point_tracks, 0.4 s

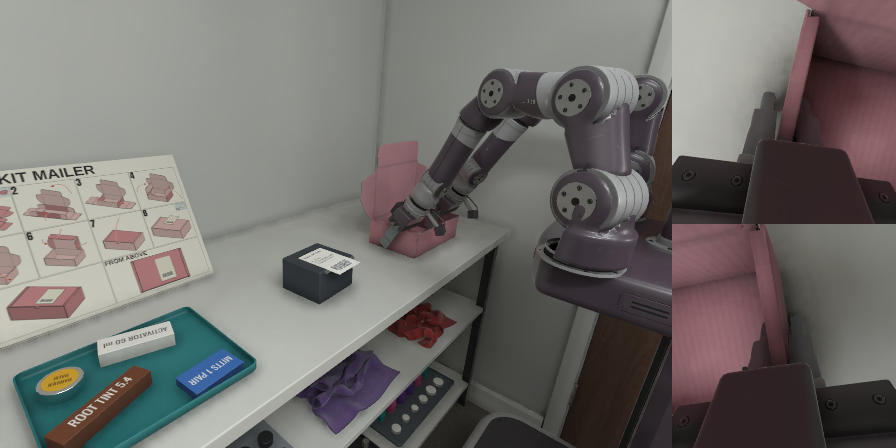R 314 -1 1223, -40 68 61, 68 -22 70, 14. L 148 49 1058, -48 69 54, 63 -15 76, 18. Base. Camera 423, 4 -94 -34
0: (451.6, 196.3, 1.150)
1: (427.4, 223.9, 1.211)
2: (432.6, 221.7, 1.234)
10: (411.5, 210.4, 0.993)
11: (390.2, 239.0, 1.073)
12: (383.2, 241.5, 1.044)
base: (0.000, 0.000, 0.000)

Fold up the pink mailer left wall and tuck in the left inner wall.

0: (451.7, 197.9, 1.152)
1: (427.6, 224.9, 1.215)
2: (432.4, 222.8, 1.237)
10: (411.0, 213.2, 0.995)
11: (388.9, 242.0, 1.071)
12: (382.5, 244.2, 1.044)
